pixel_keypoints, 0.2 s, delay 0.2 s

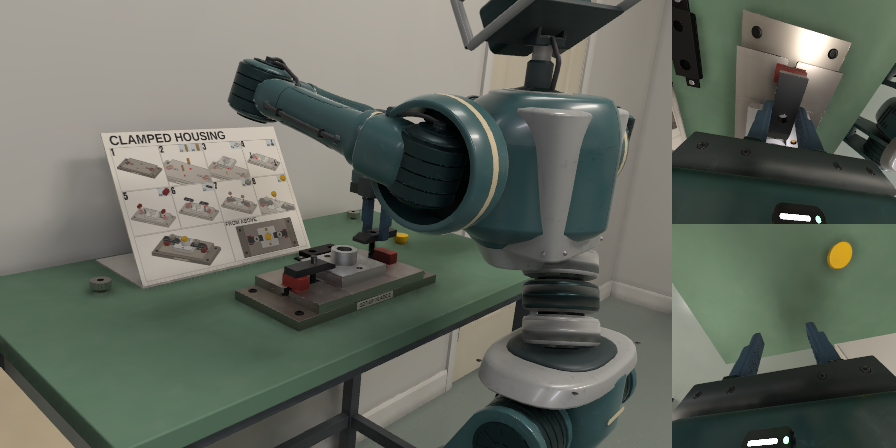R 300 -62 1459, -7 96 26, -71 -23 66, 60. L 78 16 1216, -7 96 26, 72 23 -66, 32. Base. Camera 431, 7 -96 -26

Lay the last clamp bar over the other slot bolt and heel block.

R631385500 L543423500546515503530508497
